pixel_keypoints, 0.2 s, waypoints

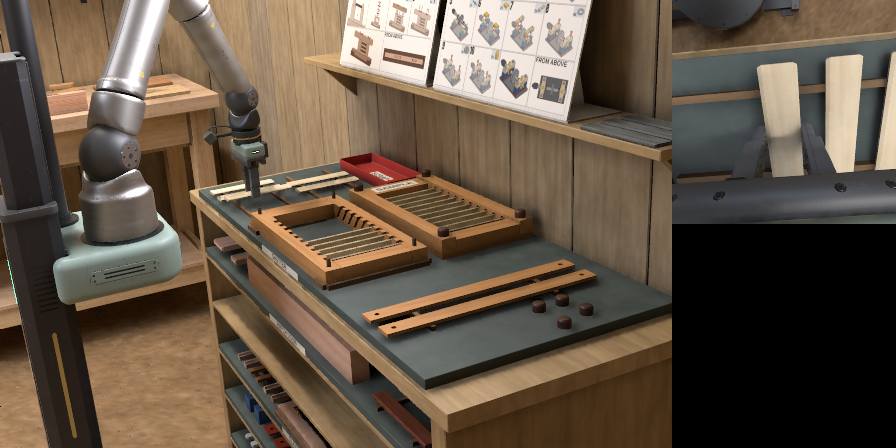R -199 -80 2077, 8 94 33, -41 -27 87, 33. Base. Camera 640, -8 -94 -33

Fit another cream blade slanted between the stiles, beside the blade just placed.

R410352491419428494416426481
